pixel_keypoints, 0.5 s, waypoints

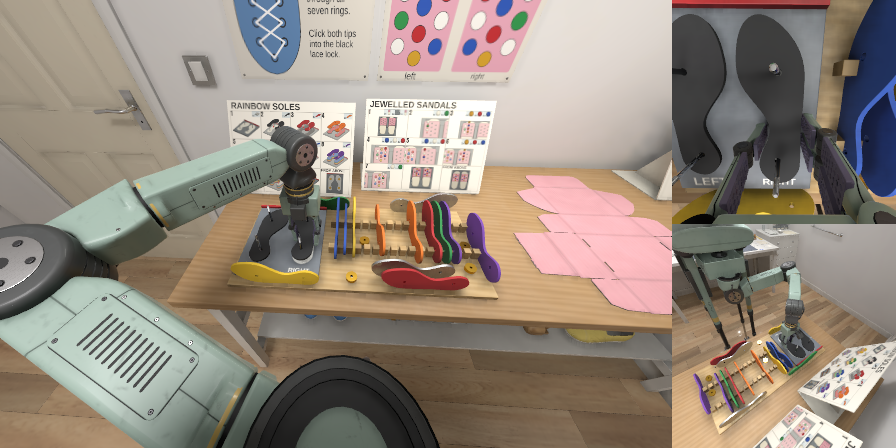R -80 30 601, 0 70 71, 100 4 -4, 42. Base. Head 3 45. Camera 496, 0 -71 -71

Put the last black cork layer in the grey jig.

R464468513456517511483520511 B500500500
